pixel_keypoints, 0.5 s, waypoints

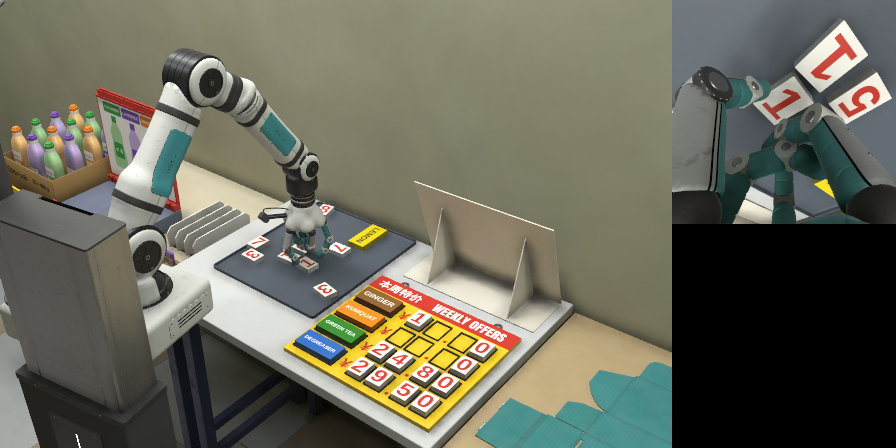R -74 75 2050, 3 85 52, 73 -38 57, 48, tips 0 -32 147, -14 4 117, 18 26 147, -19 26 146, 20 7 91. Base. Camera 1173, -4 -85 -52

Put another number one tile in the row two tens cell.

R468486502461554503479540501t500504500i497502496m501501500r499501500l500499502 B500500500
